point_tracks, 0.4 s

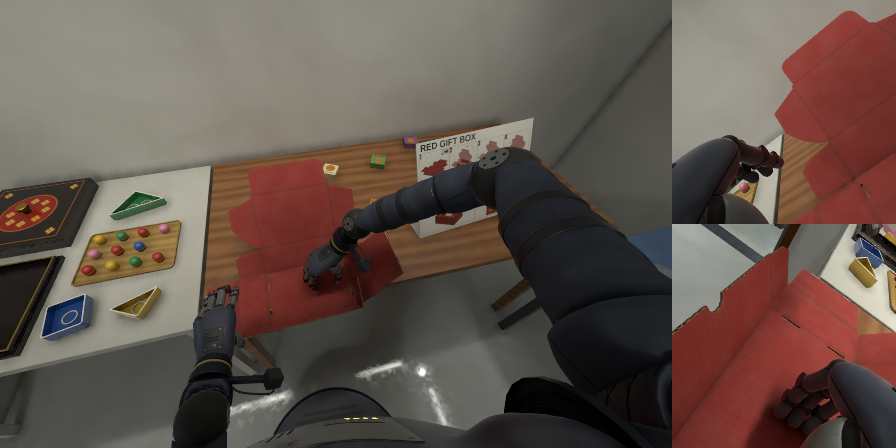R -28 167 742, 9 68 73, -96 24 -10, 40, tips 15 19 124, 21 74 125, 4 74 125, -12 75 122, -28 77 109. L -219 205 581, -11 16 98, 21 97 -13, 96, tips 15 12 123, 21 -106 124, 4 -106 125, -13 -107 122, -28 -104 102. Base. Head -9 52. Camera 1487, 0 -62 -78
0: (319.5, 257.3, 0.655)
1: (335.5, 279.2, 0.745)
2: (314.9, 284.9, 0.739)
3: (0.015, 0.019, 0.124)
4: (0.021, 0.074, 0.125)
5: (0.004, 0.074, 0.125)
6: (-0.012, 0.075, 0.122)
7: (-0.028, 0.077, 0.109)
10: (218.5, 328.7, 0.463)
11: (240.2, 342.7, 0.573)
12: (231.8, 289.5, 0.588)
13: (0.015, 0.012, 0.123)
14: (0.021, -0.106, 0.124)
15: (0.004, -0.106, 0.125)
16: (-0.013, -0.107, 0.122)
17: (-0.028, -0.104, 0.102)
base: (0.000, 0.000, 0.000)
head: (-0.150, 0.901)

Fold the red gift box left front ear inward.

0: (319.0, 259.2, 0.666)
1: (335.1, 281.2, 0.755)
2: (314.7, 286.8, 0.749)
3: (0.015, 0.019, 0.125)
4: (0.021, 0.075, 0.126)
5: (0.004, 0.075, 0.126)
10: (228.2, 316.2, 0.514)
11: (245.9, 329.1, 0.627)
12: (237.3, 280.9, 0.637)
14: (0.021, -0.105, 0.125)
head: (-0.147, 0.901)
